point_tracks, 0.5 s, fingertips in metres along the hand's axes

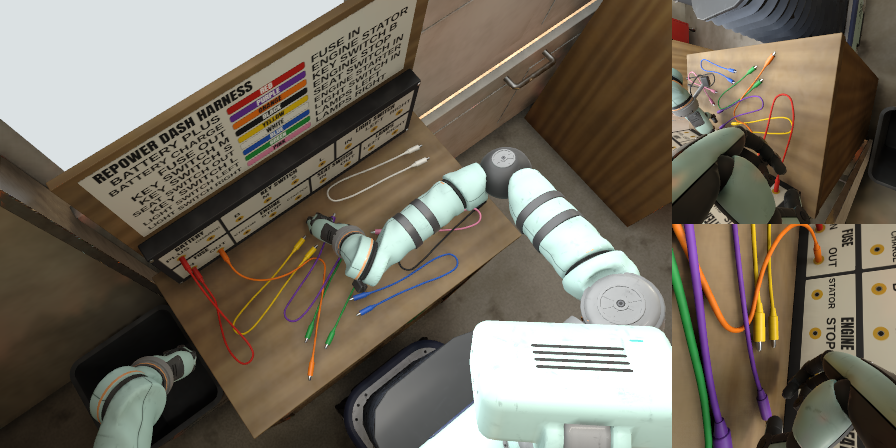R -9 -6 1109, 18 -31 94, -95 -29 8, 13, tips 14 21 91, 14 56 92, 5 37 62. L -290 223 884, -58 -3 81, -81 16 -57, 10, tips 15 -23 90, 15 -56 91, 5 -36 62. Base. Camera 1075, 0 -31 -95
0: (319.1, 239.4, 0.997)
1: (338.3, 222.4, 1.107)
2: (323.3, 217.8, 1.110)
3 thumb: (0.014, 0.021, 0.091)
4 index: (0.014, 0.056, 0.092)
5 middle: (0.005, 0.037, 0.062)
10: (186.6, 375.2, 0.786)
11: (152.1, 359.2, 0.875)
12: (170.1, 353.7, 0.892)
13 thumb: (0.015, -0.023, 0.090)
14 index: (0.015, -0.056, 0.091)
15 middle: (0.005, -0.036, 0.062)
base: (0.000, 0.000, 0.000)

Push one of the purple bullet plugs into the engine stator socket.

0: (319.4, 240.5, 1.009)
1: (338.1, 223.8, 1.120)
2: (324.5, 219.7, 1.123)
3 thumb: (0.014, 0.024, 0.090)
4 index: (0.014, 0.056, 0.091)
5 middle: (0.006, 0.037, 0.063)
10: (186.6, 375.3, 0.786)
11: (152.1, 359.2, 0.875)
12: (170.1, 353.7, 0.892)
14 index: (0.015, -0.056, 0.092)
